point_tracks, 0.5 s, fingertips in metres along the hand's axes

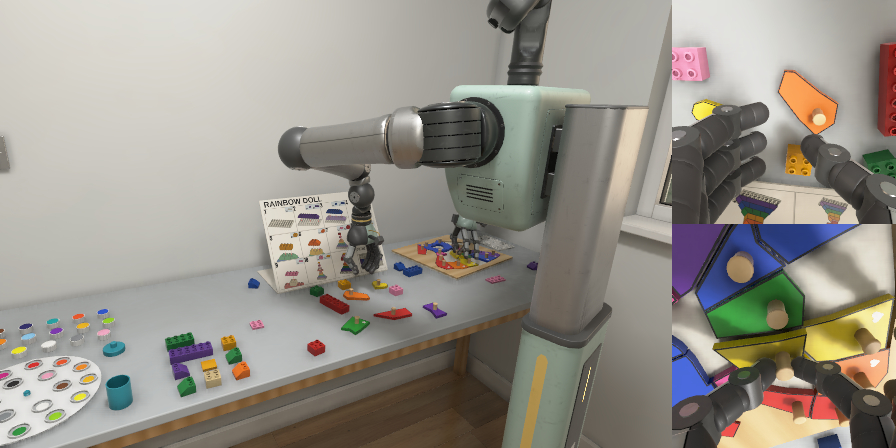R 464 98 1613, -20 97 16, 33 22 -92, 8, tips 0 -14 144, 23 82 143, 0 12 146, -23 82 143. L 80 135 1302, 3 94 33, -87 18 -45, 24, tips 0 22 145, 23 -20 146, 0 -20 147, -23 -20 147. Base. Camera 608, 3 -95 -30
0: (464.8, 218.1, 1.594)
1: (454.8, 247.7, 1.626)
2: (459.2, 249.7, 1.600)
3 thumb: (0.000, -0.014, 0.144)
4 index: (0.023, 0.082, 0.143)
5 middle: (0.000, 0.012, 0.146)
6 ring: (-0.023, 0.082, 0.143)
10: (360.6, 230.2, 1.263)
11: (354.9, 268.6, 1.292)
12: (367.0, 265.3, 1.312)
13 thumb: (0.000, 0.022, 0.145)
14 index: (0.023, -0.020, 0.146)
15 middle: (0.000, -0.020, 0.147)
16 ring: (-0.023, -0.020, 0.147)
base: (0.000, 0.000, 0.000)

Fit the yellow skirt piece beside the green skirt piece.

0: (464.8, 219.9, 1.596)
1: (455.4, 249.7, 1.624)
2: (458.5, 251.2, 1.606)
3 thumb: (0.000, -0.009, 0.143)
5 middle: (0.000, 0.005, 0.143)
10: (360.7, 230.2, 1.262)
11: (354.9, 268.6, 1.291)
12: (367.2, 265.2, 1.312)
13 thumb: (0.000, 0.021, 0.145)
16 ring: (-0.023, -0.019, 0.146)
